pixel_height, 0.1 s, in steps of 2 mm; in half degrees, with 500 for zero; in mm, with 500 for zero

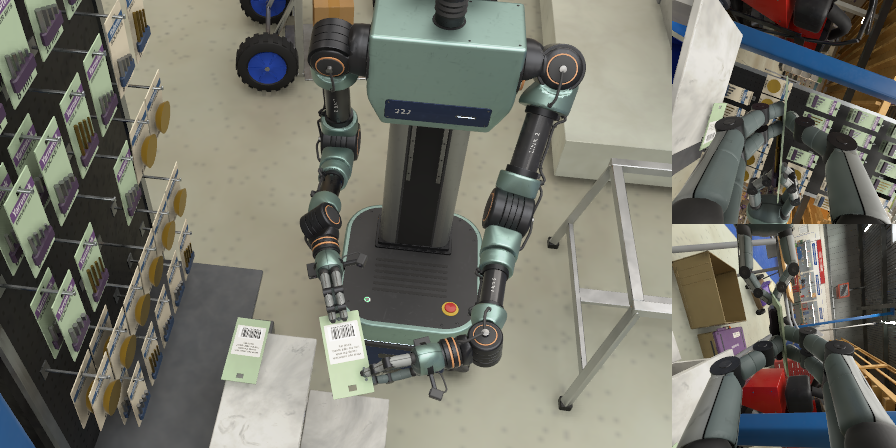R 26 1294 869, 16 10 -98, -13 -98 -12, 0, tips 0 -7 144, 12 5 146, -12 6 146. L 85 1321 756, -97 15 -20, -8 -95 -29, 0, tips 0 7 145, 12 -6 147, -12 -6 146. Camera 1741, 1 76 65, 100 -2 0

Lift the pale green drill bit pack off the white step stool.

R337315224t500499500i500501500m500501500 L368372210t500481489i500516492m500515493
